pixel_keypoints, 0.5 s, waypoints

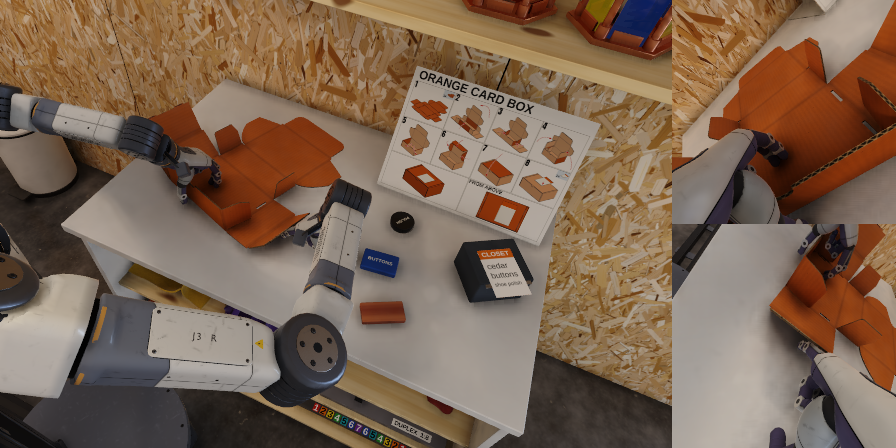R -43 76 985, 10 77 63, -69 -40 60, 63, tips 16 15 107, 27 143 97, 6 44 74, -10 40 66, -21 39 60. L -327 -81 1080, -12 67 73, -65 50 -57, 71, tips 15 -2 124, 23 -90 125, 6 -88 124, -10 -40 65, -21 -39 59. Base. Camera 823, 8 -64 -77

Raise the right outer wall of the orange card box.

R458460503476537511450507508t500500500i500502497m500500500r500500500l501500499 L359394509349464507377442505t500500500i501498500m500502501r500500500l500500500 B500500500
